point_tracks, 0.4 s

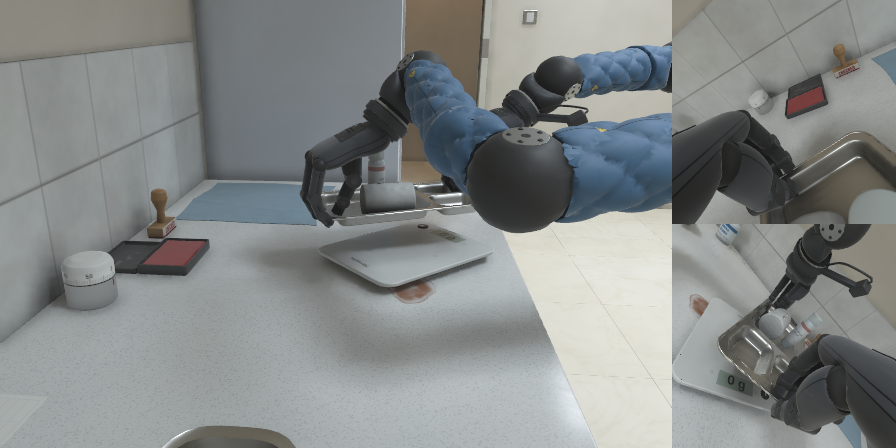R 204 -62 965, -26 89 37, -94 -14 -32, 1, tips 16 39 124, 24 57 124, 6 57 125, -14 42 56. L -10 -20 850, -10 92 39, 96 -1 27, 2, tips 17 -36 123, 24 -54 125, 6 -54 125, -13 -54 122. Camera 345, -1 -95 -33
0: (488.2, 113.0, 0.921)
1: (467.5, 185.6, 0.969)
2: (456.1, 183.5, 0.962)
3: (0.016, 0.039, 0.124)
4: (0.024, 0.057, 0.124)
5: (0.006, 0.057, 0.125)
6: (-0.014, 0.042, 0.056)
10: (336.0, 126.3, 0.804)
11: (335.0, 209.2, 0.853)
12: (320.1, 209.2, 0.847)
13: (0.017, -0.036, 0.123)
14: (0.024, -0.054, 0.125)
15: (0.006, -0.054, 0.125)
16: (-0.013, -0.054, 0.122)

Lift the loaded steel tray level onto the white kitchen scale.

0: (489.0, 125.0, 0.872)
1: (466.5, 201.0, 0.918)
2: (455.4, 199.1, 0.911)
3: (0.019, 0.063, 0.114)
4: (0.023, 0.047, 0.121)
5: (0.006, 0.045, 0.119)
6: (-0.013, 0.042, 0.056)
10: (333.8, 142.2, 0.742)
11: (331.2, 230.8, 0.790)
12: (316.7, 231.3, 0.783)
13: (0.020, -0.058, 0.115)
14: (0.023, -0.041, 0.119)
15: (0.006, -0.047, 0.122)
16: (-0.013, -0.048, 0.119)
